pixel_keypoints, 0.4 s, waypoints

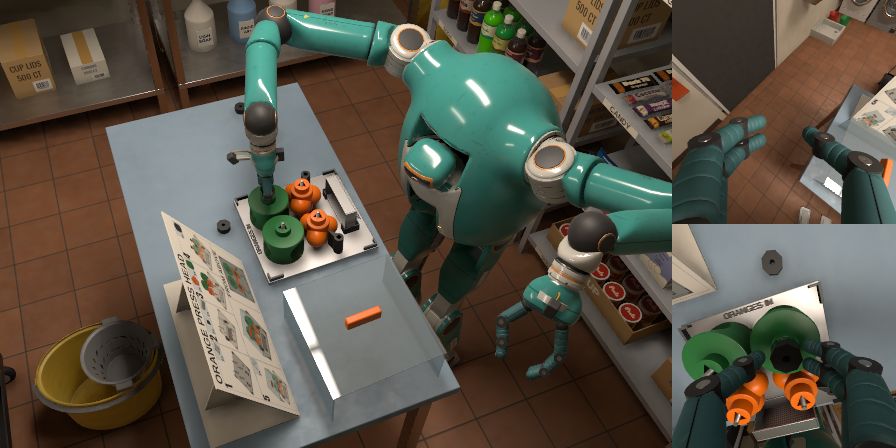R -167 -85 1631, -2 59 80, -15 -80 58, 41, tips 0 -30 146, 12 29 146, -12 28 146. L 298 221 1098, -42 88 24, -82 -48 32, 39, tips 0 29 146, 12 -27 147, -12 -27 147. Base. Camera 1376, 3 -61 -79

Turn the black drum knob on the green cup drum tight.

R427396500440453506421439494t500500500i500500500m500499500 L717607500663685501698716499t500500500i500500500m500500500 B500500500
